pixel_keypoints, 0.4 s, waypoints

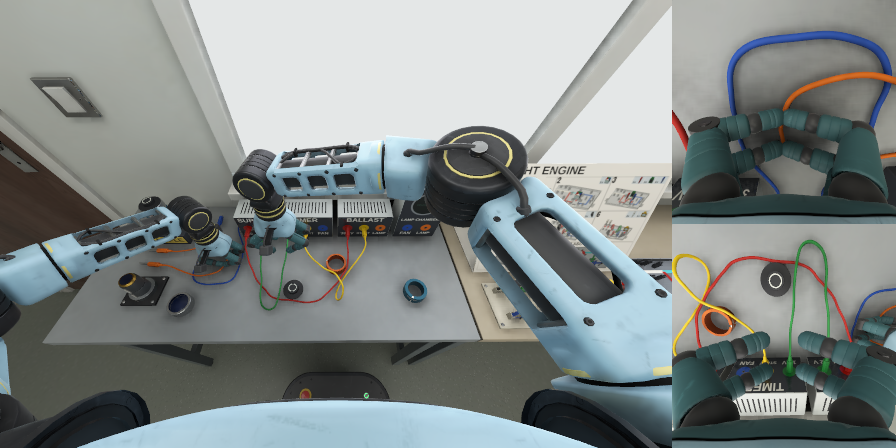R -128 56 548, -1 62 79, -100 0 -1, 23, tips 19 -20 109, 19 20 109, -19 20 109, -19 -19 109. L -326 113 675, 0 61 79, -100 0 0, 0, tips 19 5 107, 19 -6 107, -19 -7 107, -19 5 107. Base. Head 0 52. Camera 592, 0 -62 -79

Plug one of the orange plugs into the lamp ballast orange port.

R436485502457533501436533501t500499500i500500500m500500500r500500500 L363502421380539432387539432t500487489i500518481m500520480r500480480 B500500500 E499500
